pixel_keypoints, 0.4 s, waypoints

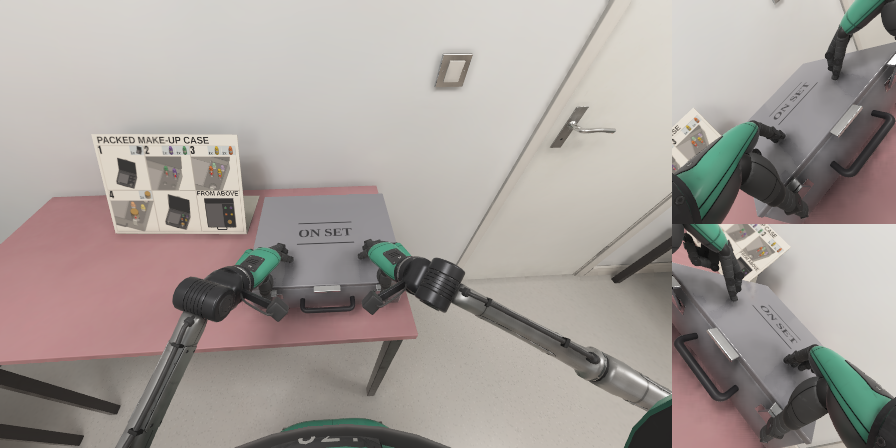R 88 119 592, -7 54 84, -39 -79 48, 96, tips 15 -9 124, 21 104 125, 4 107 125, -12 107 122, -28 104 102. L -133 126 581, 6 52 85, -28 83 -49, 96, tips 15 8 124, 24 -103 125, 7 -106 126, -10 -40 66, -21 -39 59. Base. Head -3 44. Camera 613, 0 -70 -72

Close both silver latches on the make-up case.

R544526521548602497525540513t500497499i500502499m500500500r500500500l500499500 L429534524431611498452544516t500504499i500498500m500500500r500500500l500499499 B500500500 E500500
